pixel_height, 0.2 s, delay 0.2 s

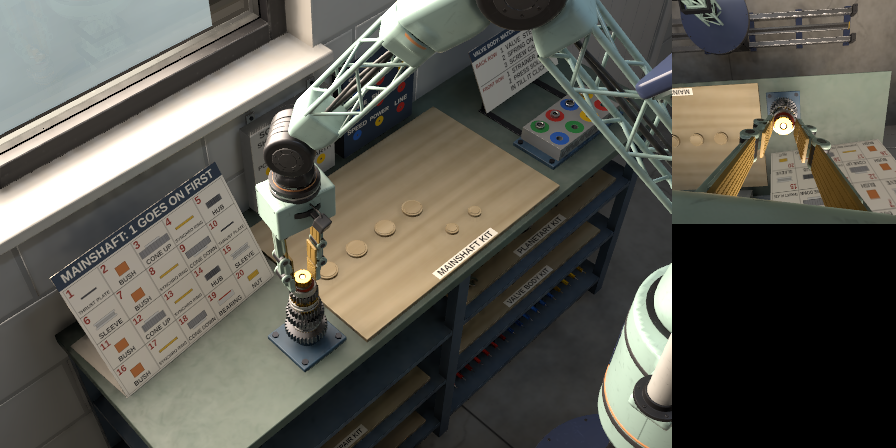R -93 1308 1076, 0 100 0, -85 0 -53, 42. Camera 1531, -1 74 68, 100 2 0

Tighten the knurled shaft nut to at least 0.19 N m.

R301271223500501500485
